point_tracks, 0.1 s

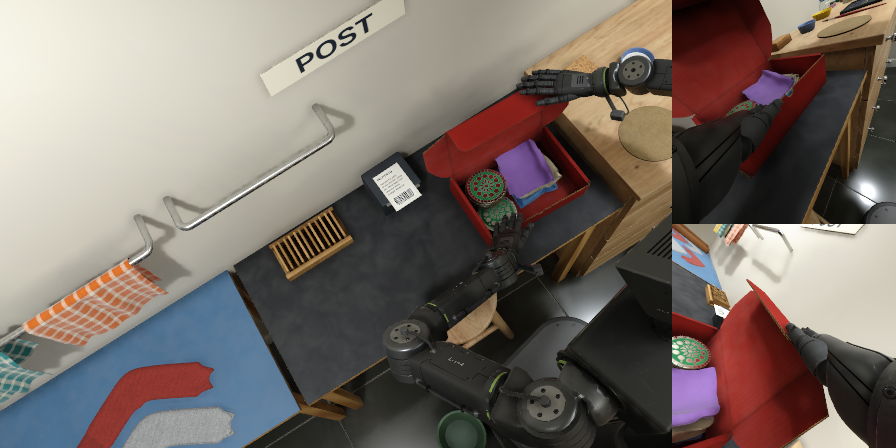R 501 -282 1411, -23 26 94, -95 -27 -15, 26, tips 47 87 62, 23 122 79, 4 129 86, -14 122 82, -33 103 72. L 450 64 1469, 49 31 81, -5 94 -33, 24, tips 47 -87 62, 22 -121 81, 4 -128 87, -15 -122 81, -33 -104 71. Base. Camera 1502, -19 -34 -92
0: (579.7, 78.2, 1.298)
1: (557.3, 105.9, 1.414)
2: (539.9, 100.0, 1.408)
3: (0.047, 0.087, 0.062)
4: (0.023, 0.122, 0.079)
5: (0.004, 0.129, 0.086)
6: (-0.014, 0.122, 0.082)
7: (-0.033, 0.103, 0.072)
10: (506.7, 234.5, 1.371)
11: (519.9, 257.8, 1.461)
12: (518.9, 240.4, 1.476)
13: (0.047, -0.087, 0.062)
14: (0.022, -0.121, 0.081)
15: (0.004, -0.128, 0.087)
16: (-0.015, -0.122, 0.081)
17: (-0.033, -0.104, 0.071)
base: (0.000, 0.000, 0.000)

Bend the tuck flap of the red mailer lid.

0: (577.8, 78.5, 1.305)
1: (556.0, 105.9, 1.421)
2: (539.7, 100.6, 1.415)
3: (0.047, 0.087, 0.063)
4: (0.022, 0.114, 0.087)
5: (0.004, 0.129, 0.085)
6: (-0.014, 0.121, 0.082)
10: (506.6, 234.1, 1.372)
11: (519.8, 257.9, 1.462)
12: (518.8, 240.1, 1.477)
14: (0.022, -0.121, 0.078)
15: (0.004, -0.129, 0.085)
17: (-0.033, -0.103, 0.072)
